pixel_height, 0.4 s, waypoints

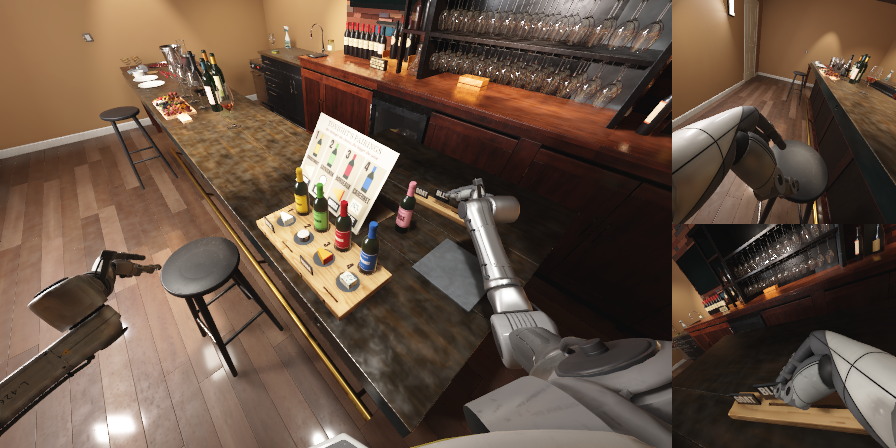R 415 553 730, -56 56 61, 75 2 66, 0, tips 17 42 134, 19 57 135, 7 47 72, -11 45 64. L -513 546 417, 31 70 64, 90 1 -44, 29, tips 13 -19 134, 17 -83 136, 7 -47 80, -11 -44 72. Base. Head -18 44. Camera 633, 0 69 72, 100 0 0

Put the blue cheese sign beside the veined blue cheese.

R449192087500500500500t501510496i501491497m500500496r500500498 L146261087500500500501t500500500i500500500m500500500r500500500 B500500500
